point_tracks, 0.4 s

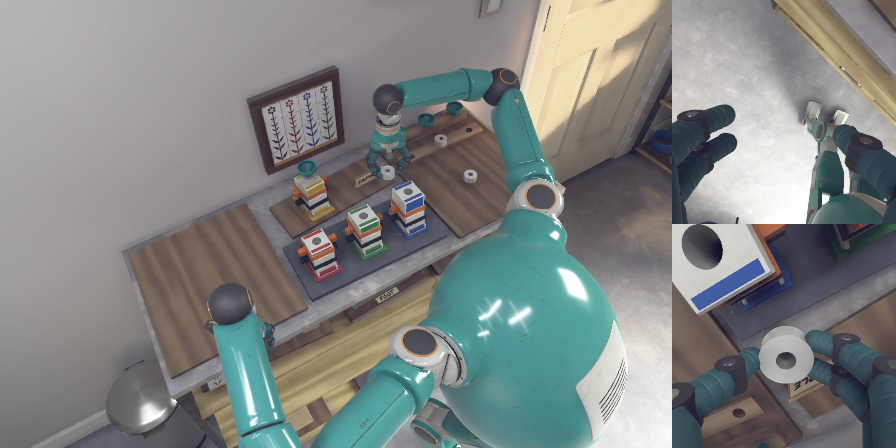R 142 -146 1366, 8 63 77, -100 8 4, 29, tips 0 -24 145, 12 23 146, -12 23 146. L -155 281 1002, 8 64 77, 40 -72 56, 70, tips 0 45 145, 12 -43 147, -12 -43 147. Base. Camera 1117, -8 -64 -77
0: (387.0, 135.6, 1.273)
1: (396.3, 168.4, 1.365)
2: (378.1, 170.0, 1.367)
3: (0.000, -0.024, 0.145)
4: (0.012, 0.023, 0.146)
5: (-0.012, 0.023, 0.146)
10: (244.4, 336.0, 0.910)
11: (268.2, 344.4, 1.027)
12: (246.1, 384.4, 0.977)
13: (0.000, 0.045, 0.145)
14: (0.012, -0.043, 0.147)
15: (-0.012, -0.043, 0.147)
base: (0.000, 0.000, 0.000)

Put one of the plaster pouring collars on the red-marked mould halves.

0: (359.3, 152.2, 1.216)
1: (367.9, 185.6, 1.309)
2: (354.6, 186.7, 1.310)
3: (0.000, -0.010, 0.140)
4: (0.012, 0.012, 0.144)
5: (-0.012, 0.012, 0.144)
10: (244.4, 336.0, 0.910)
11: (268.2, 344.3, 1.027)
12: (246.0, 384.5, 0.976)
13: (0.000, 0.046, 0.145)
